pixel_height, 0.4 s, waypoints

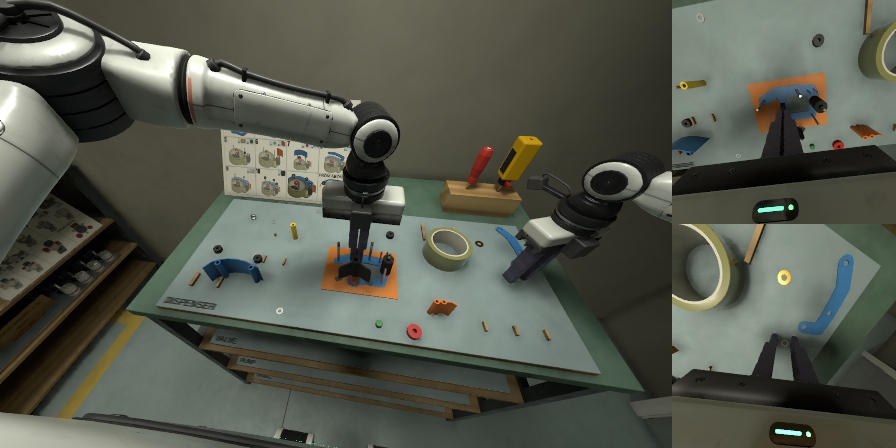R 408 439 273, 0 100 0, 98 0 20, 24. L 44 382 288, 0 100 0, 99 0 -15, 2. Base. Head 8 45. Camera 466, 0 71 70, 100 0 0

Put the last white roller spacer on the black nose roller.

R515276019500500499496 L355260058500500500515 B500500500
